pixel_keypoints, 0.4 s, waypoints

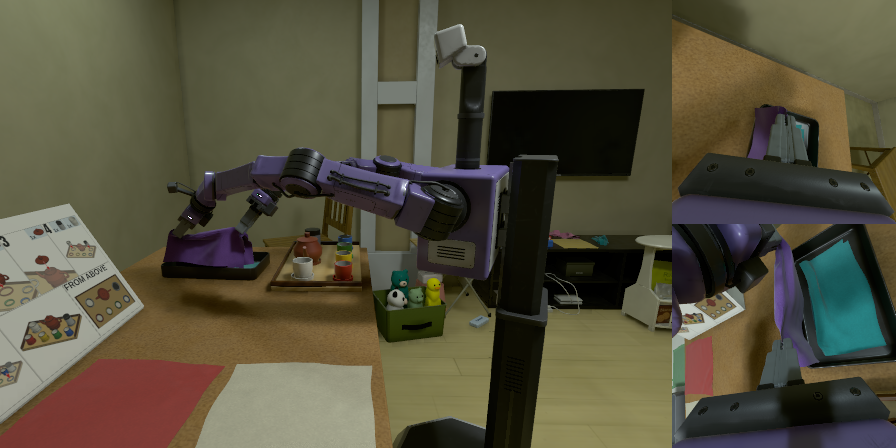R -275 14 1100, -60 80 -9, 10 18 98, 2. L -465 22 1123, -66 60 45, 9 -53 85, 2. Base. Camera 410, -1 -98 -22

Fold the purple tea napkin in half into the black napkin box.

R431457508405504505409507513 L365473509348506512343515505 B500500500
